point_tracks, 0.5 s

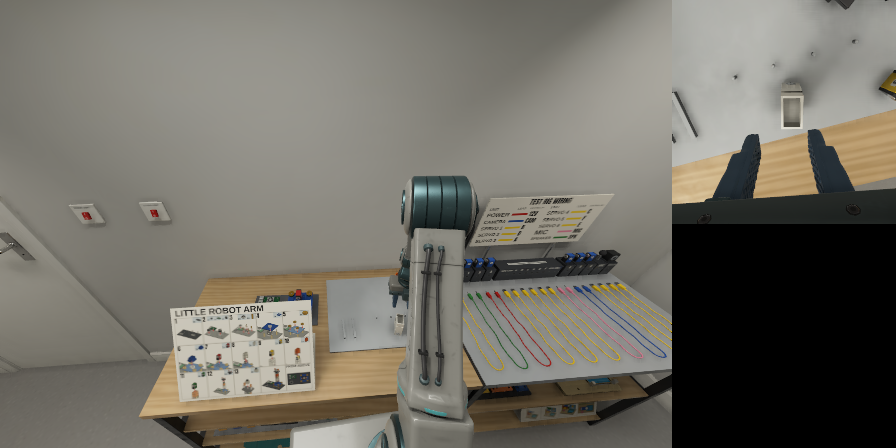R 233 285 797, 0 82 57, 99 7 -10, 39. Base. Camera 857, 0 -82 -57
0: (406.9, 280.4, 0.728)
1: (392.2, 302.2, 0.799)
2: (409.1, 304.0, 0.794)
base: (0.000, 0.000, 0.000)

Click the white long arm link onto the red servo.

0: (409.7, 289.1, 0.748)
1: (395.1, 309.7, 0.819)
2: (411.7, 311.5, 0.813)
